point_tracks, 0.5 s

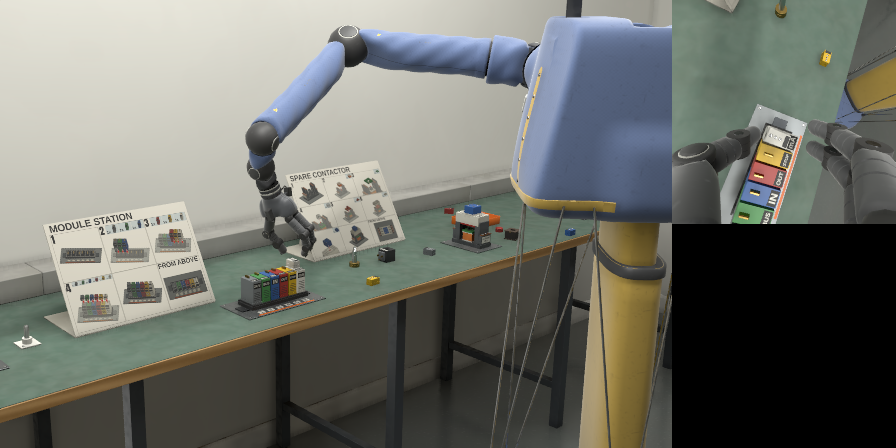R -120 66 2538, 32 84 45, 84 -3 -54, 60, tips 0 -42 177, 15 41 178, -15 41 178. Base. Camera 853, 1 -97 -25
0: (278.2, 210.7, 2.484)
1: (281.4, 246.5, 2.559)
2: (304.4, 246.1, 2.516)
3: (0.000, -0.042, 0.177)
4: (0.015, 0.041, 0.178)
5: (-0.015, 0.041, 0.178)
base: (0.000, 0.000, 0.000)

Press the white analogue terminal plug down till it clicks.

0: (288.7, 213.7, 2.460)
1: (291.7, 249.7, 2.536)
2: (315.1, 249.4, 2.492)
